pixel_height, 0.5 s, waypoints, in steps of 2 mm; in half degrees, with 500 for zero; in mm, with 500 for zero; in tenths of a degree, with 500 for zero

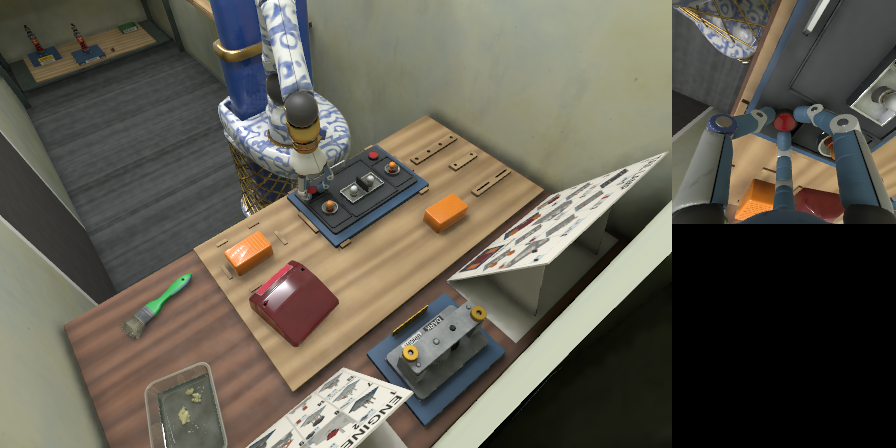R -84 759 718, 2 100 1, 62 0 -78, 25, tips 0 -20 146, 19 11 146, -18 10 146. Base. Camera 1574, -2 79 62, 100 2 0

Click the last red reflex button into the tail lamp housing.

R311188408500500500508t500495500i504502500m496502500 B500500500
